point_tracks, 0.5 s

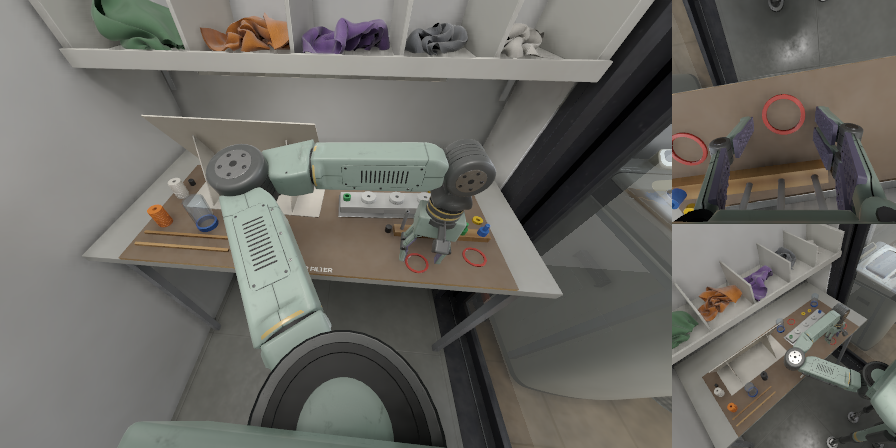R 205 73 542, 0 66 75, -97 -19 17, 70. Base. Head 5 49. Camera 1305, 0 -66 -75
0: (436.9, 219.8, 0.451)
1: (439.3, 257.1, 0.534)
2: (400.8, 249.1, 0.549)
base: (0.000, 0.000, 0.000)
head: (0.082, 0.852)

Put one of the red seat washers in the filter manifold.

0: (433.8, 226.7, 0.465)
1: (436.6, 262.0, 0.548)
2: (399.2, 254.1, 0.563)
